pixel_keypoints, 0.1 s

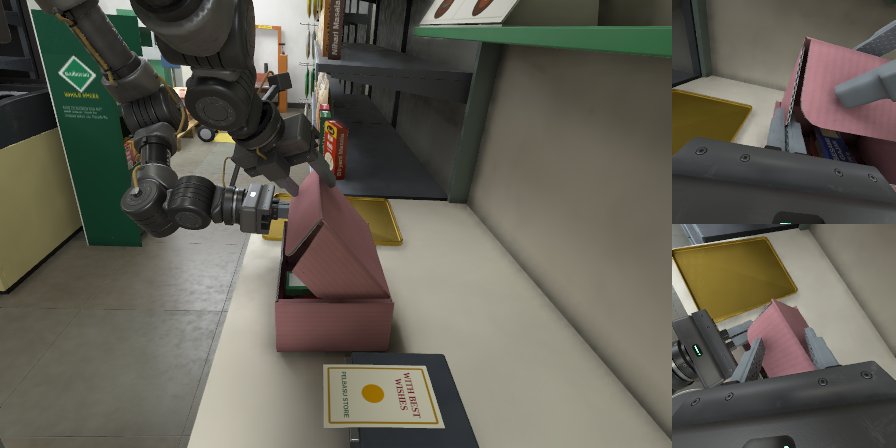R -40 -64 621, 45 45 77, 89 -18 -41, 56. L -40 -22 703, 99 7 10, 6 45 -89, 2. Base. Camera 405, 6 -89 -44

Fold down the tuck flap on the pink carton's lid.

R431367498455446497495431500 L408475500476483503476477496 B500500500
